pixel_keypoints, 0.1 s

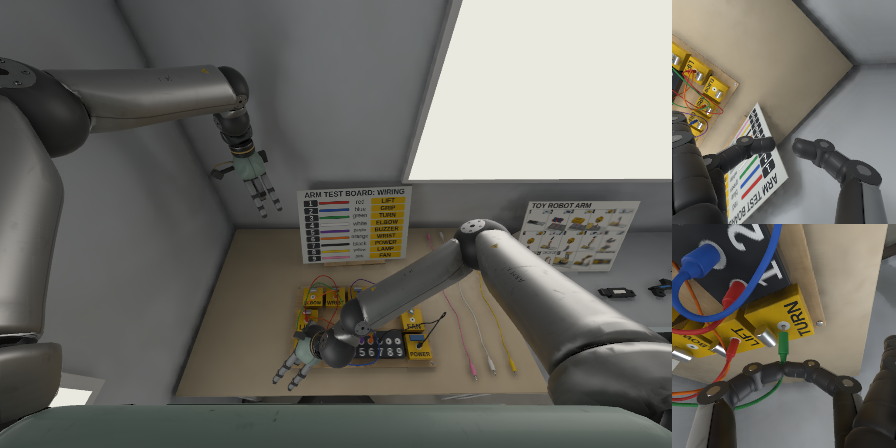R -107 346 656, -47 38 79, -35 74 -57, 0, tips 0 -9 129, 23 103 128, 0 5 131, -23 103 128. L -239 -92 694, 1 65 76, -57 -62 54, 16, tips 0 18 129, 23 -103 129, 0 -16 131, -23 -103 129. Base. Head 0 49. Camera 803, 0 -66 -75

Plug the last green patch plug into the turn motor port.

R484682502468670505464686498t500508495i500500500m500487492r500502498 L411404500421451497424458504t500501500i500500500m500500500r500500500 B500500500 E501500
